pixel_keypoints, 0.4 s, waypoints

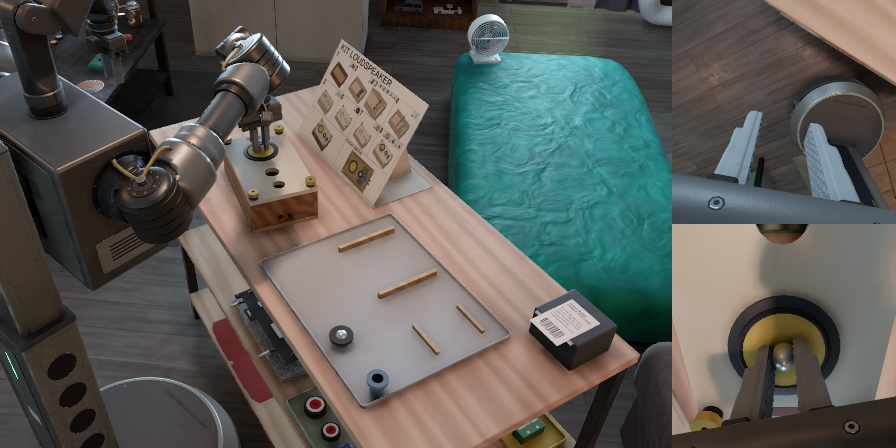R -192 -198 1767, -1 76 64, -83 35 -43, 17. L -563 -376 1760, -1 77 64, 72 45 -53, 36. Base. Camera 1892, 1 -77 -64

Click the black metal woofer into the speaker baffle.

R421318498428379496421381500 L270211502286284501274273501 B500500500
